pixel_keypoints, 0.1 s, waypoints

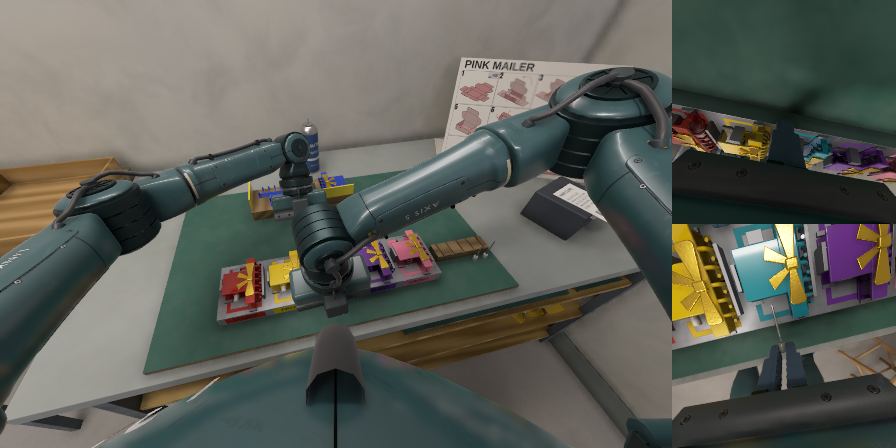R -2 147 445, 7 63 77, 97 -22 10, 8. L -64 51 555, 13 96 25, 97 -17 15, 0. Base. Head 0 46. Camera 1311, 0 -70 -72

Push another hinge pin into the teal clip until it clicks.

R492573506493624504503620503 L462461511475538513466540513 B500500500 E505501
